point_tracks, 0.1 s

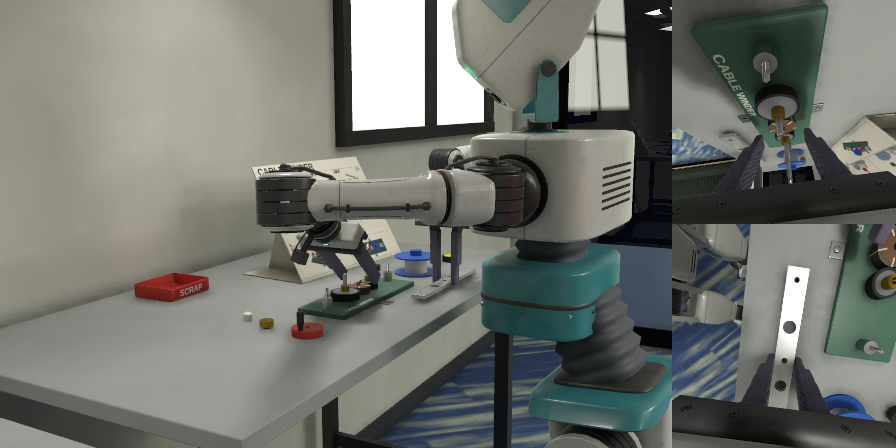R 245 121 1643, 2 99 15, -86 -6 51, 32. L 47 106 1543, 39 57 72, -85 -6 51, 68. Base. Camera 394, -2 -99 -15
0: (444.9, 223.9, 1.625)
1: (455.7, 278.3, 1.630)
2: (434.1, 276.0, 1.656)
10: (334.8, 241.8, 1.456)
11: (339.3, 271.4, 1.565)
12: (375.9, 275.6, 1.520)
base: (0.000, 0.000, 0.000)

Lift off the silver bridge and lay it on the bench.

0: (444.9, 228.0, 1.626)
1: (459.9, 282.7, 1.626)
2: (429.9, 279.5, 1.663)
10: (334.4, 241.8, 1.455)
11: (338.9, 271.3, 1.565)
12: (375.5, 275.5, 1.520)
